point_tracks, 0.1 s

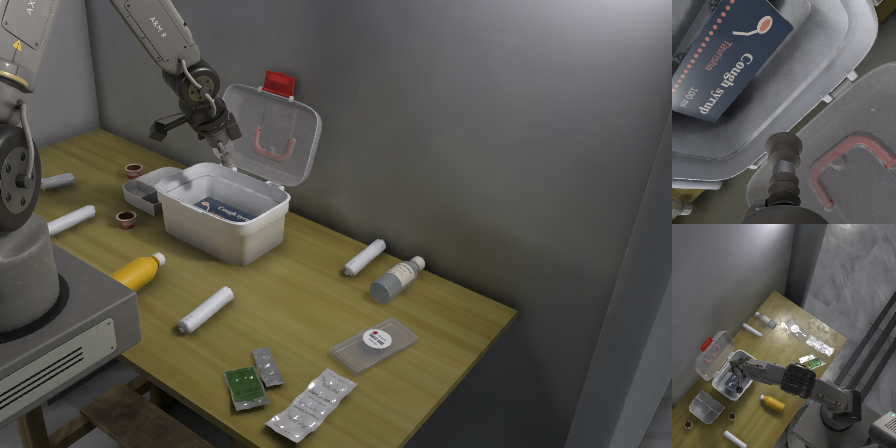R -195 -113 1268, 18 60 78, -37 -70 61, 40. Base. Camera 1443, 6 -86 -51
0: (205.7, 112.4, 1.174)
1: (231.5, 171.1, 1.250)
2: (222.4, 149.7, 1.287)
base: (0.000, 0.000, 0.000)

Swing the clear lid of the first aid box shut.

0: (201.9, 104.6, 1.177)
1: (233.6, 157.4, 1.262)
2: (224.2, 134.4, 1.294)
